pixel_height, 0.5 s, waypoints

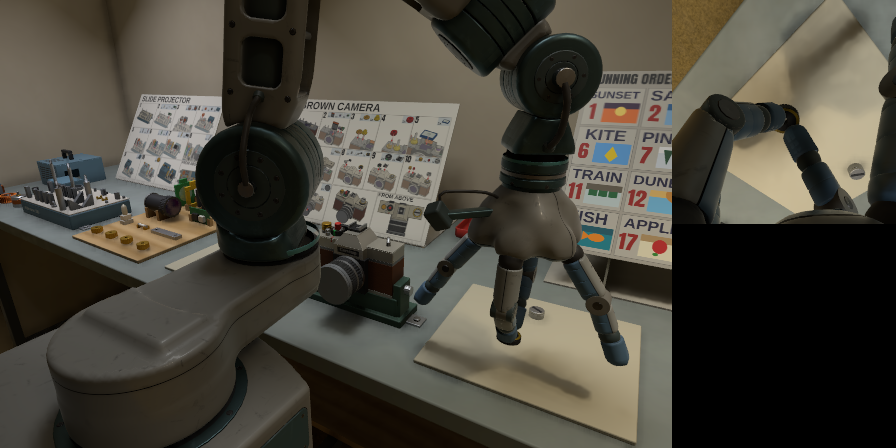R 189 277 416, -1 100 1, 56 0 83, 6, tips 0 -12 158, 105 0 153, 0 13 158, -101 0 154. Base. Camera 350, -1 35 94, 100 3 0

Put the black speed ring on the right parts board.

R512355031499500499494t500508496i496500502m500487493r502500501 B500500500
